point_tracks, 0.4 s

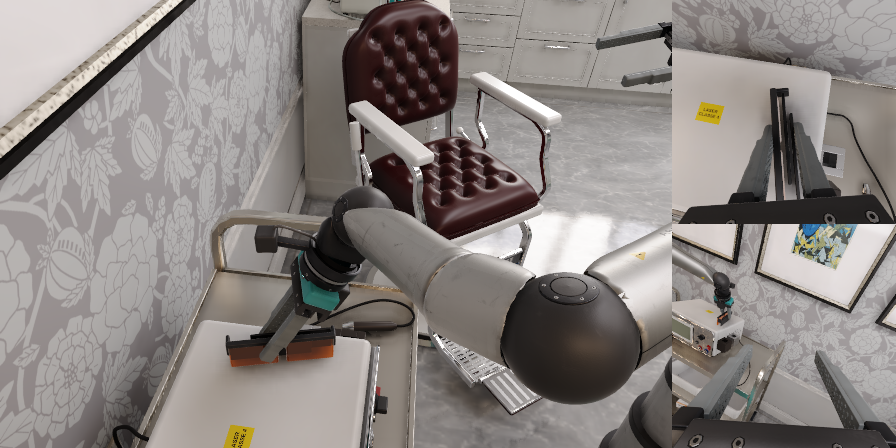R 432 -251 843, -98 19 1, -15 -80 58, 80. L -87 154 716, -52 71 49, -14 -63 77, 24. Camera 1609, 2 -78 -63
0: (694.0, 44.5, 0.842)
1: (631.9, 80.7, 0.814)
2: (602.6, 39.9, 0.872)
10: (313.8, 280.8, 0.658)
11: (267.3, 328.2, 0.733)
12: (268.8, 354.8, 0.699)

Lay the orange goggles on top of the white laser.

0: (694.1, 44.5, 0.842)
1: (631.9, 80.7, 0.814)
2: (602.7, 39.9, 0.872)
10: (313.9, 282.9, 0.660)
11: (267.3, 324.2, 0.742)
12: (269.3, 363.0, 0.693)
